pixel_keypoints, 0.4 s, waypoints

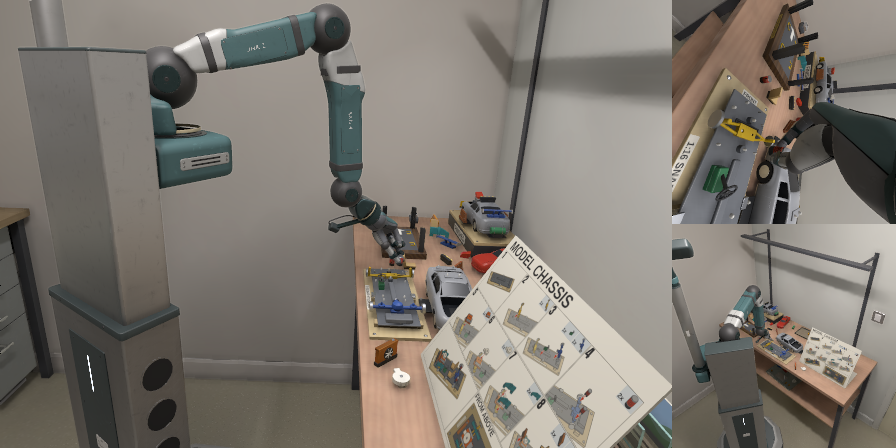R 163 89 1176, 44 90 -4, 52 -22 83, 0, tips 15 37 124, 16 59 125, 7 44 63. Base. Camera 539, 3 -95 -32

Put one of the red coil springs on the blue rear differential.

R554502407571574397576571396t502519493i503483493m500500500
